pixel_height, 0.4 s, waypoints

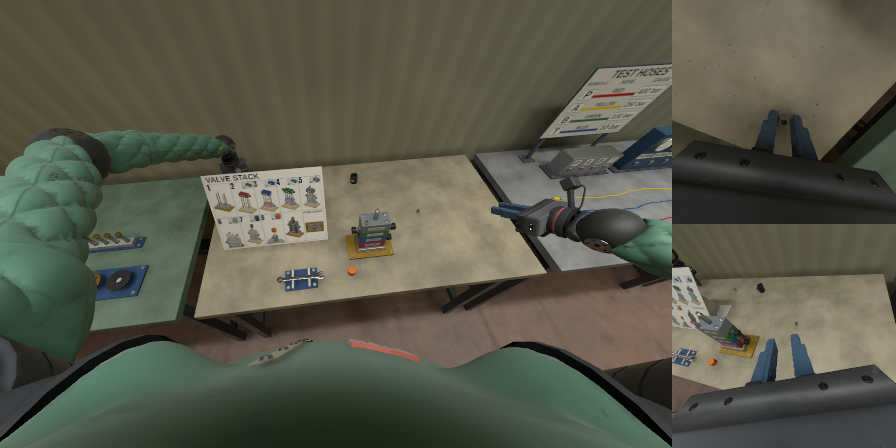R 455 489 387, -38 57 72, 88 0 47, 20. L -464 791 790, 0 100 0, -92 0 -39, 20. Base. Head 1 55. Camera 809, 0 82 57, 100 0 0

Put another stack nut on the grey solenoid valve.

R499208319 L240181024500500500480 B500500500
